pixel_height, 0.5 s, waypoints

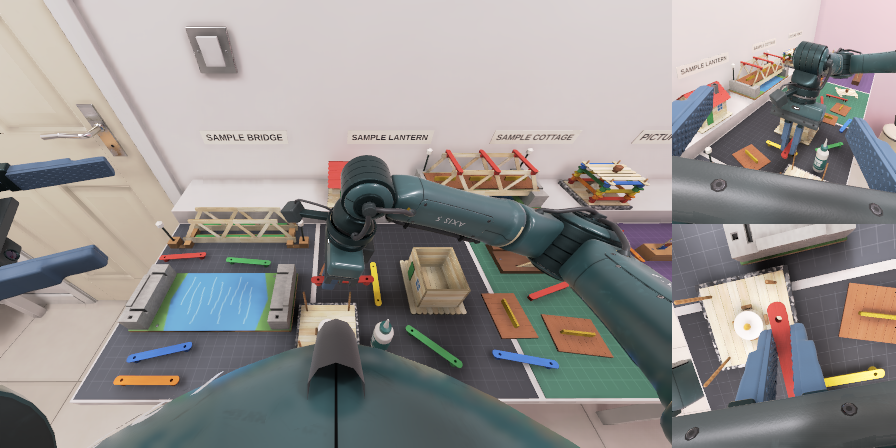R -13 384 235, -24 97 0, -1 0 100, 13. L -227 153 168, 89 7 44, 43 12 -89, 110. Base. Head 0 46. Camera 515, 0 72 69, 100 0 0

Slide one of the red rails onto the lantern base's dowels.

R322281130500501500495 L090206363 B500500500
